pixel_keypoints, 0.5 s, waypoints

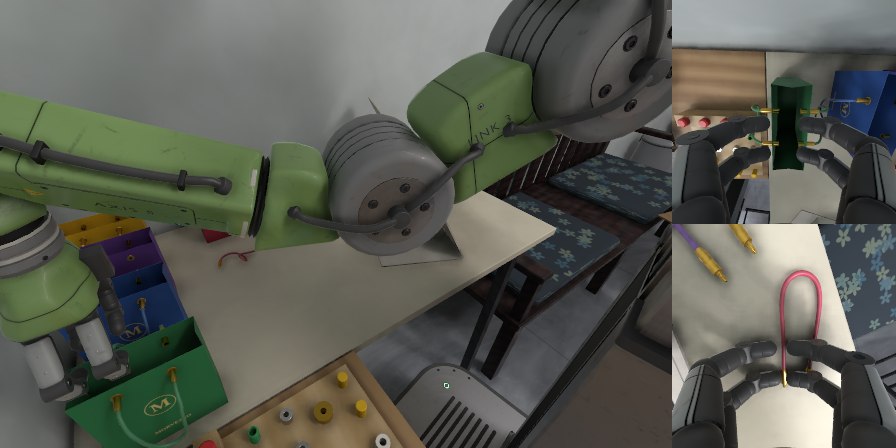R 357 -104 995, 7 80 59, 99 -13 5, 9, tips 18 -14 130, 18 11 130, -18 9 129, -18 -11 131. L -256 145 354, 1 81 59, -53 -50 69, 28, tips 19 22 130, 18 -22 130, -18 -22 131, -18 22 131. Base. Camera 509, -2 -81 -59

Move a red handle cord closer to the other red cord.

R619396501610450501616450501t500509500i500491500m500502501r500500500 L249476743290569695293605705t500500500i500500500m500500500r500500499 B499500500
